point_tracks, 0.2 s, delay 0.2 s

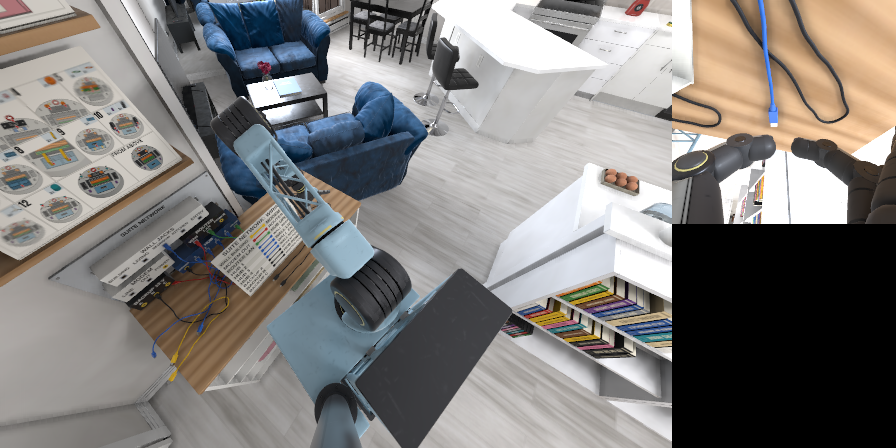R -97 -76 1242, 40 53 74, 25 -85 47, 16, tips 0 -21 158, 30 125 156, 0 18 160, -30 123 159. Base. Camera 1899, 0 -54 -84
0: (306.9, 195.7, 1.153)
1: (316.6, 211.9, 1.233)
2: (318.5, 206.6, 1.250)
3: (0.000, -0.021, 0.158)
4: (0.030, 0.125, 0.156)
5: (0.000, 0.018, 0.160)
6: (-0.030, 0.123, 0.159)
base: (0.000, 0.000, 0.000)

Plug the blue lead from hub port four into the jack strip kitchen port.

0: (308.0, 196.7, 1.152)
1: (317.5, 213.1, 1.231)
2: (319.6, 207.8, 1.248)
3: (0.000, -0.021, 0.157)
4: (0.030, 0.126, 0.156)
6: (-0.030, 0.127, 0.155)
